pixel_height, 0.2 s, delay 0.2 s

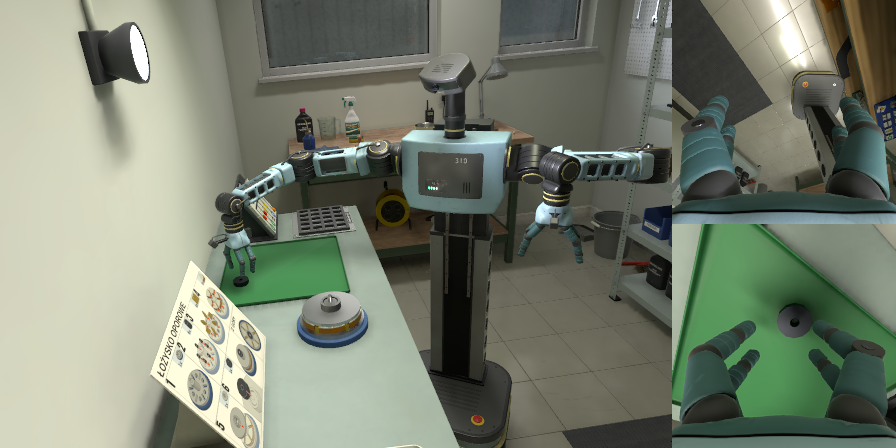R -368 712 1355, 1 100 -1, -63 1 77, 58, tips 19 -37 131, 19 38 131, -19 37 131, -19 -37 131. L 496 575 1059, 0 100 0, -91 0 42, 112, tips 19 66 131, 19 -66 131, -19 -66 131, -19 66 131. Base. Camera 783, -3 40 92, 100 8 0

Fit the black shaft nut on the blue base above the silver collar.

R239270051500495501499t500500500i500500500m500500500r500500500 L549251208 B500500500
